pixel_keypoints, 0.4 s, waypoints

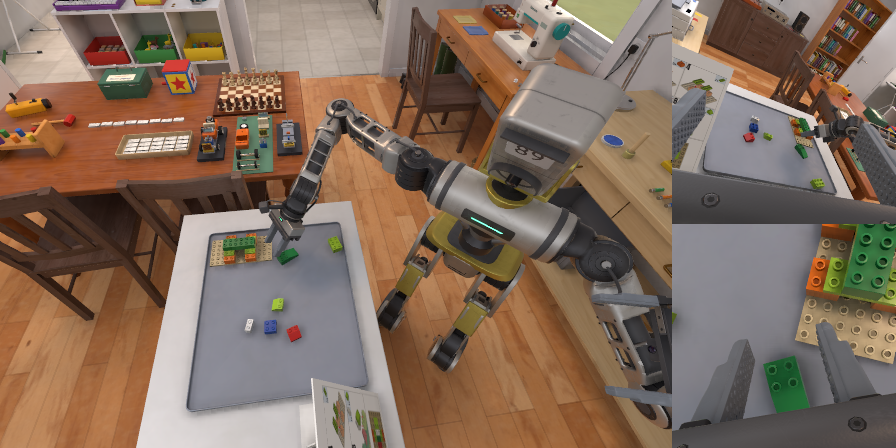R -188 66 942, -48 74 46, -54 -67 51, 47. L 382 165 436, -99 -8 13, 12 -94 33, 110. Base. Camera 869, 2 -61 -79

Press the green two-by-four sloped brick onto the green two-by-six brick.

R458494516449551517438529515 L864693500 B500500500
